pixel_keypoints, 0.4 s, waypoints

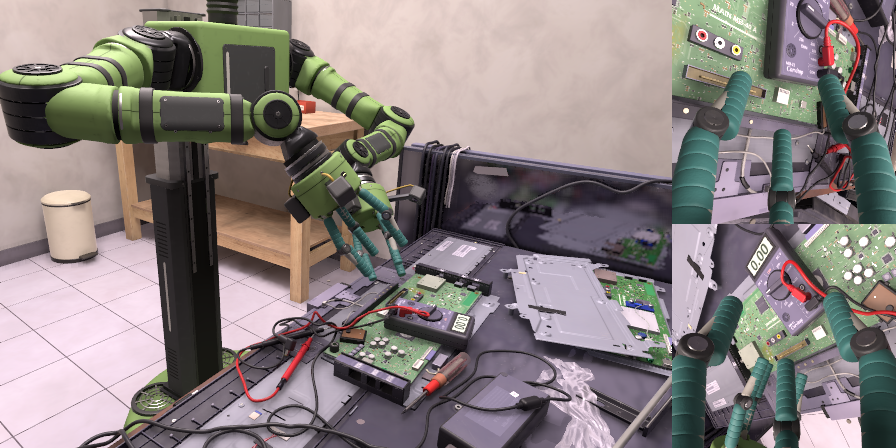R 59 39 662, 61 77 17, -57 58 -58, 59. L 88 71 785, 28 83 -48, 27 -55 -79, 50. Camera 419, 4 -94 -33

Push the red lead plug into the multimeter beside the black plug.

R477411480544490483514541481 L519420528549482526533520534
